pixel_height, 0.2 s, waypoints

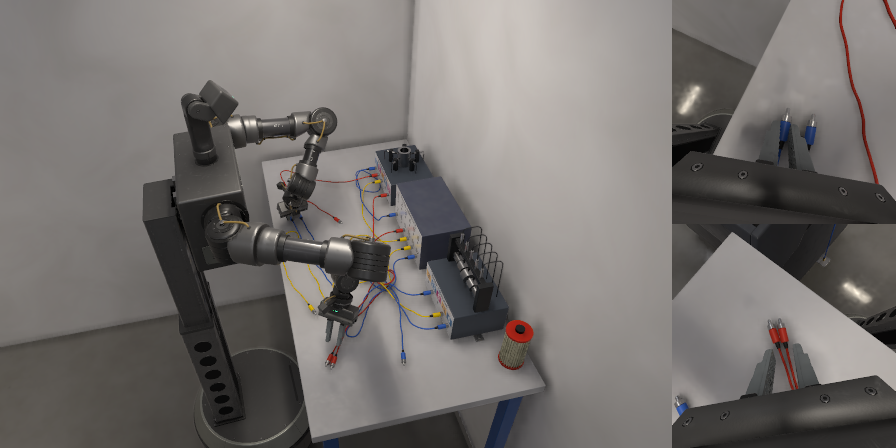R -66 1351 962, -19 89 -41, -90 0 43, 26. L -241 1387 1580, -18 89 42, 92 0 40, 13. Base. Camera 1413, -3 67 74, 100 4 0

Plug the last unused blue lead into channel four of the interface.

R333338062 L293210059500509500487 B500500500
